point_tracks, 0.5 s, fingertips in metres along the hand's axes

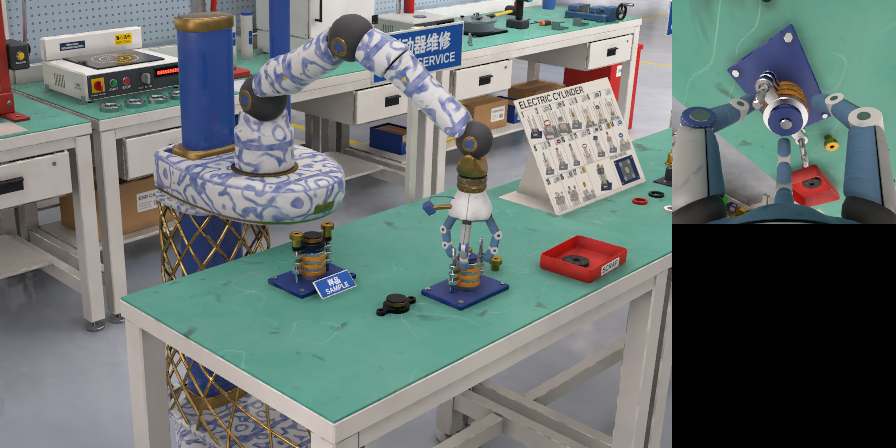R 274 68 2008, 0 94 35, 29 -34 90, 68, tips 0 -41 146, 37 21 147, -37 21 147. Base. Camera 848, 1 -94 -35
0: (469.8, 201.3, 1.966)
1: (463.2, 263.8, 1.969)
2: (470.1, 248.2, 2.048)
3 thumb: (0.000, -0.041, 0.146)
4 index: (0.037, 0.021, 0.147)
5 middle: (-0.037, 0.021, 0.147)
base: (0.000, 0.000, 0.000)

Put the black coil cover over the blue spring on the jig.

0: (470.4, 176.7, 1.947)
1: (464.0, 239.0, 1.954)
2: (470.2, 225.7, 2.024)
3 thumb: (0.000, -0.037, 0.147)
4 index: (0.033, 0.018, 0.147)
5 middle: (-0.033, 0.018, 0.147)
